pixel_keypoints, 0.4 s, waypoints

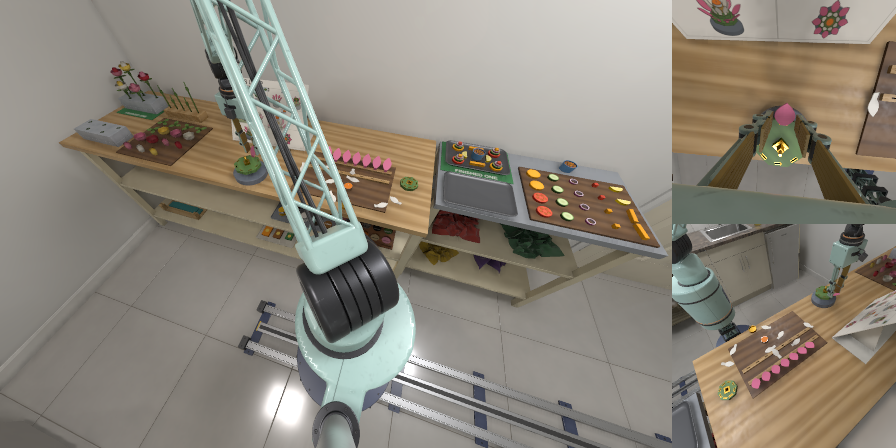R -389 -353 1037, -1 59 81, 94 28 -19, 45. Base. Camera 745, 0 -58 -81

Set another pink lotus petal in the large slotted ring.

R406338475409374478421378478
